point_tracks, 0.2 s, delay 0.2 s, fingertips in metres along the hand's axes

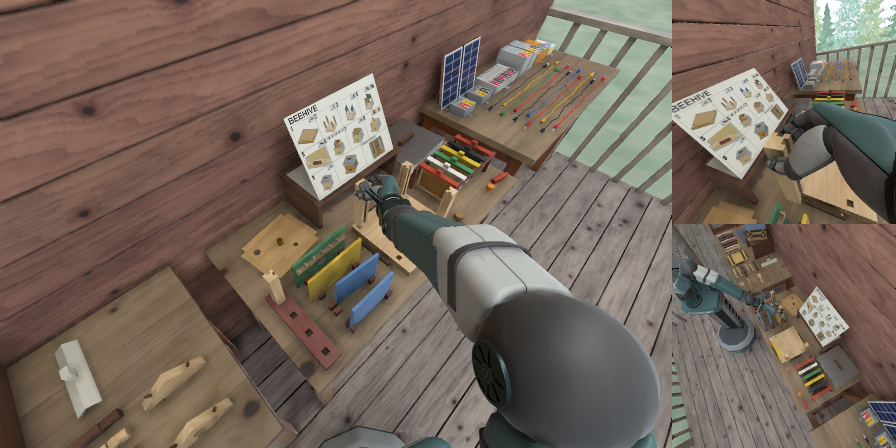R 69 -88 756, -60 -5 80, 66 -59 46, 23, tips 18 30 124, 25 69 125, 5 67 124. Base. Head 70 53. Camera 873, 0 -61 -80
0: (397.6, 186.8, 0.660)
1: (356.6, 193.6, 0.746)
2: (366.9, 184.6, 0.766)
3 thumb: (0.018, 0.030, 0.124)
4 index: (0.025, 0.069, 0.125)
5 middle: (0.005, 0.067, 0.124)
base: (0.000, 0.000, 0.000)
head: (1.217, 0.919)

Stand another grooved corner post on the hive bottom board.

0: (392.8, 192.7, 0.755)
1: (359.0, 195.9, 0.845)
2: (365.2, 190.6, 0.858)
3 thumb: (0.020, 0.060, 0.111)
4 index: (0.023, 0.053, 0.120)
5 middle: (0.005, 0.051, 0.117)
